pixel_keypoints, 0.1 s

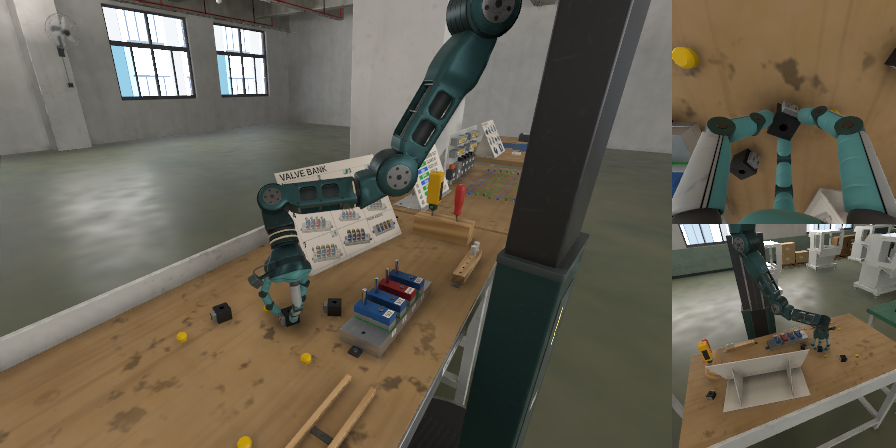R -103 191 753, -1 93 38, -44 -34 83, 33, tips 0 -23 152, 24 14 152, -21 12 152. Base. Camera 493, 1 -93 -38

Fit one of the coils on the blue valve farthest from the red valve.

R451544491456623500450610484t500508497i488493495m511494496
